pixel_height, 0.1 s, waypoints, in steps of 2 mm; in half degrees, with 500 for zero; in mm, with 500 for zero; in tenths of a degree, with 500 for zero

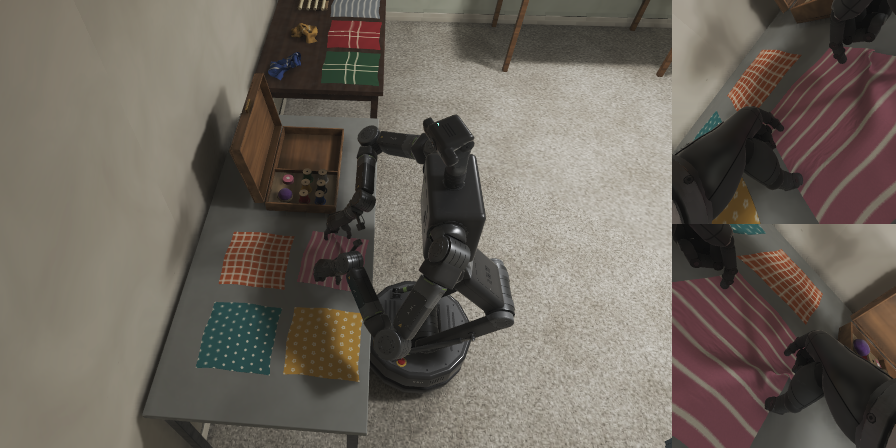R -19 1511 1131, 1 100 0, -100 1 -5, 51, tips 15 1 124, 15 91 126, 6 44 74, -10 41 66, -21 39 60. L -58 1512 941, 1 100 -1, 89 -1 -46, 51, tips 15 -2 124, 16 -92 125, 6 -43 74, -10 -40 66, -22 -39 59. Base. Camera 2336, -1 78 62, 100 2 0

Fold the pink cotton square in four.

R336236413500500500501t500500500i500500500m500500500r500500500l499500500 L327277412500500500501t500501500i500500500m500500499r500500500l500500499 B500499500
